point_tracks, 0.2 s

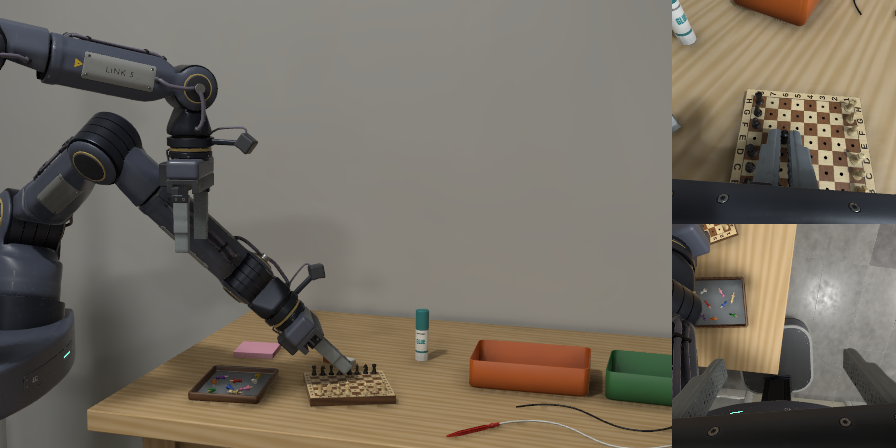R -217 20 1539, -1 99 15, -9 15 -98, 110. L 12 239 1741, 72 67 19, 11 17 -98, 6. Camera 1347, 0 -99 -15
0: (189.8, 156.9, 1.521)
1: (200.5, 229.6, 1.603)
2: (180.7, 244.0, 1.475)
10: (291.1, 317.1, 1.718)
11: (343.0, 365.5, 1.728)
12: (341.2, 360.8, 1.754)

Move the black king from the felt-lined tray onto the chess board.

0: (189.8, 156.9, 1.521)
1: (200.6, 229.6, 1.603)
2: (180.8, 243.9, 1.475)
10: (291.1, 318.4, 1.718)
11: (343.2, 366.6, 1.729)
12: (341.4, 361.7, 1.755)
